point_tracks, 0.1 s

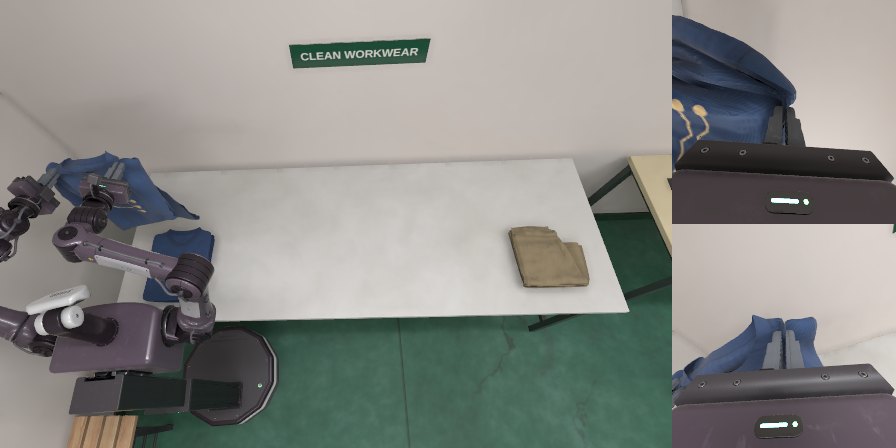R -640 -167 1035, -3 -76 65, 96 15 22, 4. L -853 -152 1060, 3 -76 65, -18 -65 -74, 4. Base. Camera 1554, -4 -44 -90
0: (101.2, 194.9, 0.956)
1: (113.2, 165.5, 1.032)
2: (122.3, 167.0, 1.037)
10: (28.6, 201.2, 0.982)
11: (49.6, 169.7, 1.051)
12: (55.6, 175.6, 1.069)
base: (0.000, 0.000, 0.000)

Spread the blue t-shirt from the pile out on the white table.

0: (101.6, 195.0, 0.955)
1: (114.4, 165.7, 1.032)
2: (121.8, 166.9, 1.036)
10: (28.8, 201.3, 0.981)
11: (50.1, 170.2, 1.052)
12: (55.3, 175.2, 1.067)
base: (-0.001, -0.024, -0.002)
